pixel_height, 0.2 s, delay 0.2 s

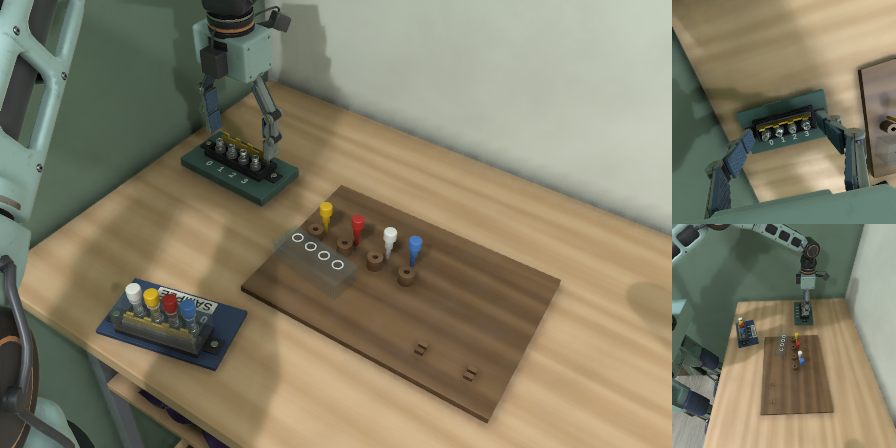R -129 610 832, 1 100 0, 82 0 -57, 104. Base. Camera 676, 2 69 72, 100 -3 0

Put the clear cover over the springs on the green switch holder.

R242130103499517500500 B500500500
